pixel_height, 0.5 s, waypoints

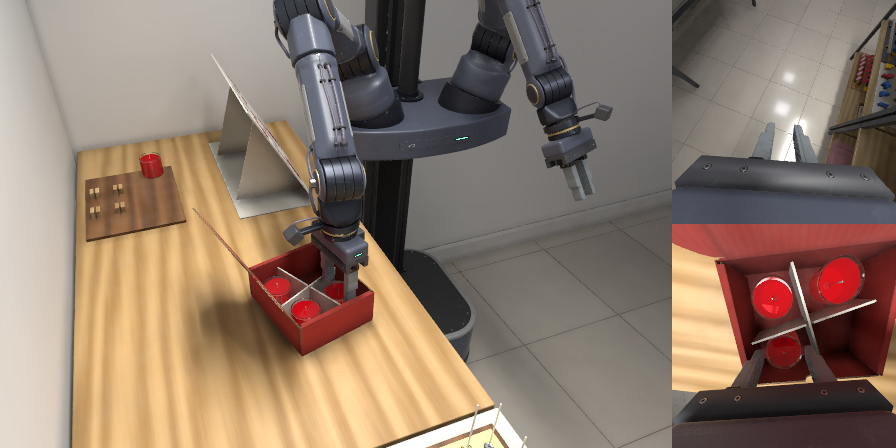R 8 659 742, 0 100 0, -56 0 83, 59. L 510 576 937, 36 82 -44, -78 0 -63, 26. Base. Camera 726, 0 58 82, 100 0 0

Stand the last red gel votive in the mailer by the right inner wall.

R307239140500508500503 L583190150500500500500 B500500500
